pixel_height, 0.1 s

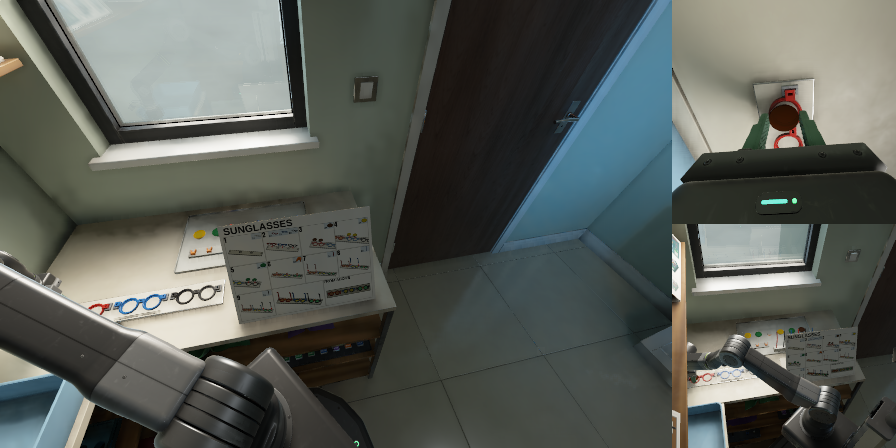R -790 735 366, 0 100 0, -21 0 98, 43. Base. Head -46 45. Camera 777, 0 71 70, 100 0 0

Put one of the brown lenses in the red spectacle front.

R063312038500500500496 B500500500
